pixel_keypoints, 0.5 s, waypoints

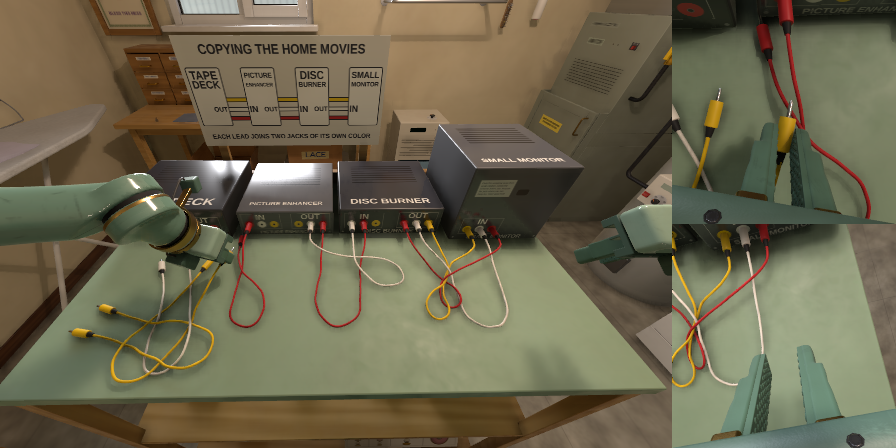R 378 45 370, 1 38 93, 100 -1 -1, 22. L -225 64 509, 12 40 91, 96 18 -21, 12. Base. Head 0 41. Camera 452, 0 -75 -66

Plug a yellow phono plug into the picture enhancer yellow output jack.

R862498502 L434463612452502597442502585 B500500500
